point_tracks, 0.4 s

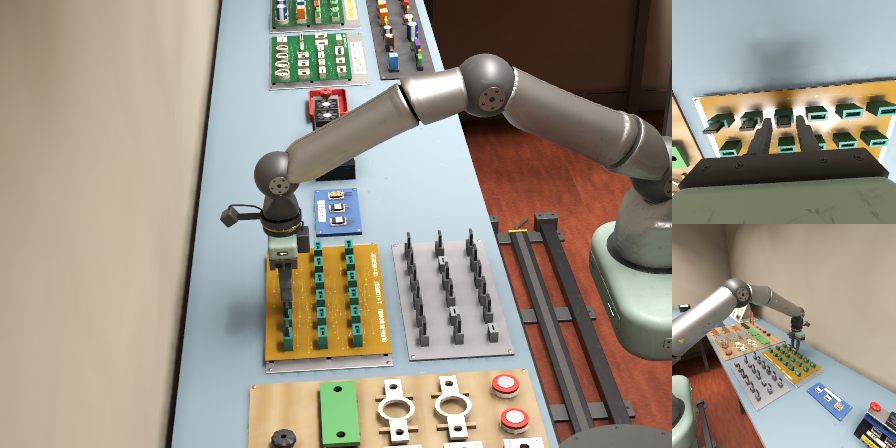R -86 109 1941, 4 84 53, -5 -53 85, 34. Base. Camera 1984, -4 -85 -53
0: (280.9, 227.3, 1.877)
1: (285.6, 294.8, 1.918)
2: (285.3, 276.8, 1.963)
base: (0.000, 0.000, 0.000)

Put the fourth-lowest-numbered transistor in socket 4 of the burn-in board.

0: (288.2, 213.9, 1.866)
1: (292.8, 282.0, 1.907)
2: (292.4, 264.2, 1.953)
